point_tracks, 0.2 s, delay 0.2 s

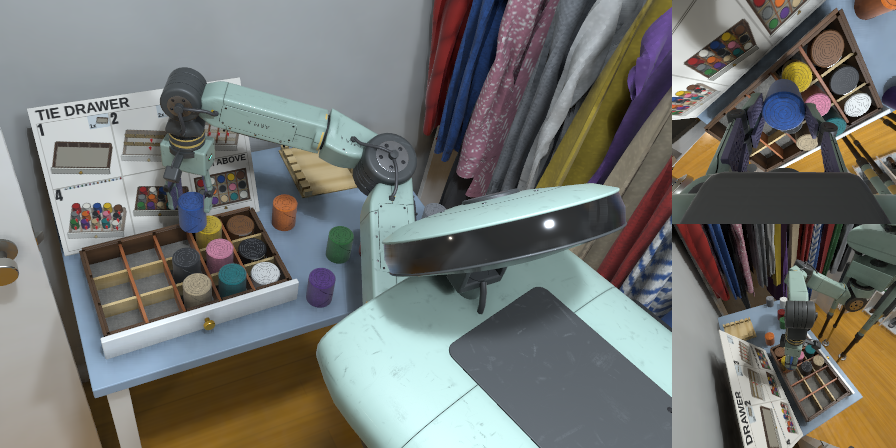R -281 -47 1254, -11 69 71, 97 23 -8, 52. Base. Camera 1056, 12 -69 -72
0: (187.1, 151.2, 1.169)
1: (172.8, 194.4, 1.257)
2: (208.2, 203.0, 1.252)
base: (0.000, 0.000, 0.000)

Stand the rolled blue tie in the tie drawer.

0: (167.8, 159.6, 1.165)
1: (156.3, 202.6, 1.253)
2: (187.8, 210.5, 1.249)
